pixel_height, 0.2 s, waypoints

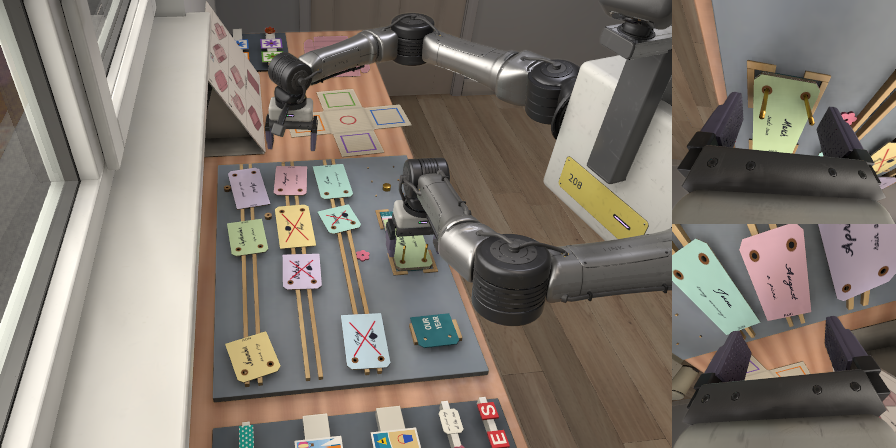R -79 780 1163, 0 100 0, -100 0 3, 88. L 186 835 880, 0 100 0, -99 0 -13, 88. Base. Camera 894, 2 66 75, 100 -3 0

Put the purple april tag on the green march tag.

R284143110500547500500 L411238094
